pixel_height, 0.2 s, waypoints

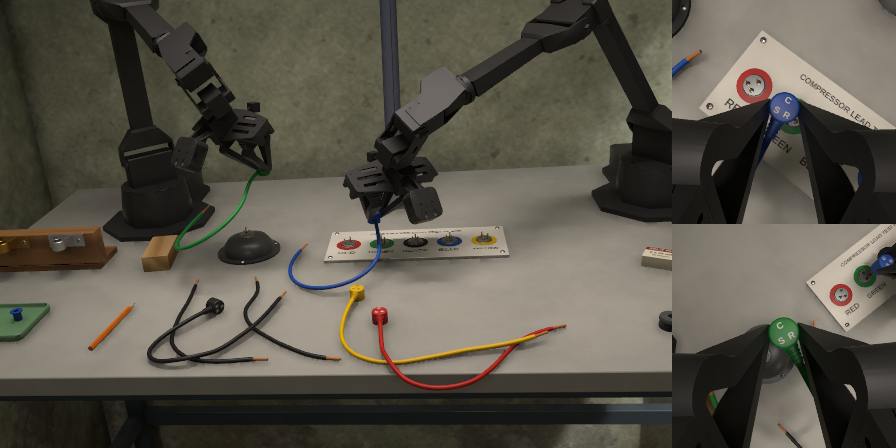R -157 356 1178, 35 86 37, 75 -2 -66, 21. L 27 447 1152, -28 85 45, 88 4 47, 21. Camera 511, -3 37 93, 100 9 0

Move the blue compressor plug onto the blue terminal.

R260166155500500500490 L375213065500500500495
